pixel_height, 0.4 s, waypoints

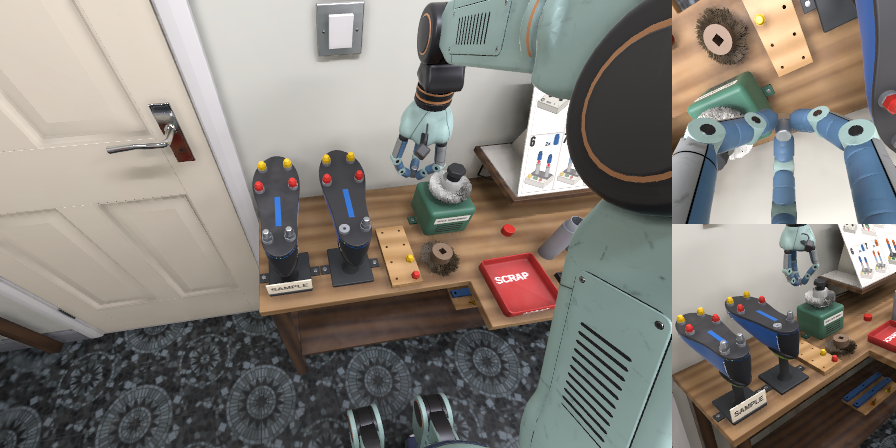R 160 415 465, 1 100 1, -70 0 71, 12, tips 0 -14 146, 12 7 146, -12 7 146. Base. Head -9 52. Camera 647, 0 79 62, 100 0 0

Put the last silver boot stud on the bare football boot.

R394174252498416500489t500510495i487493493m513493492 B500500500
